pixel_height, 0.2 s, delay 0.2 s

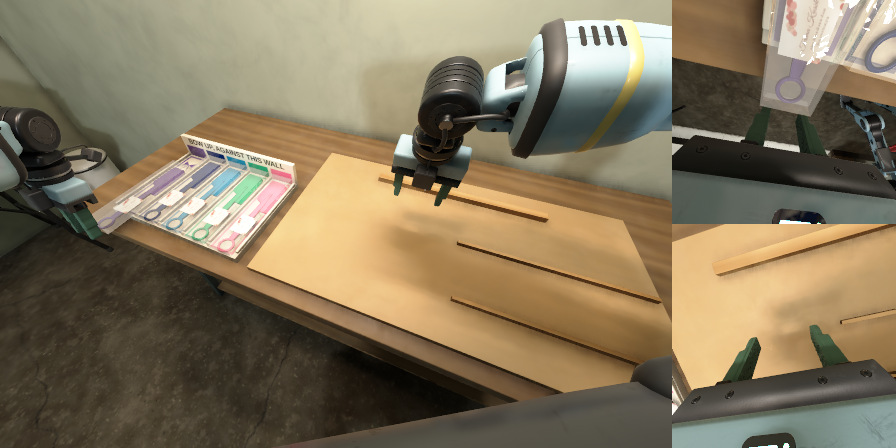R 163 329 367, 10 96 24, 92 0 -39, 70. L -532 404 337, -8 98 -19, 92 0 -39, 36. Base. Head -8 49. Camera 440, 0 75 66, 100 0 0

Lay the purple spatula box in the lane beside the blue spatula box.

R417193110 L100219035509500496500 B500500500
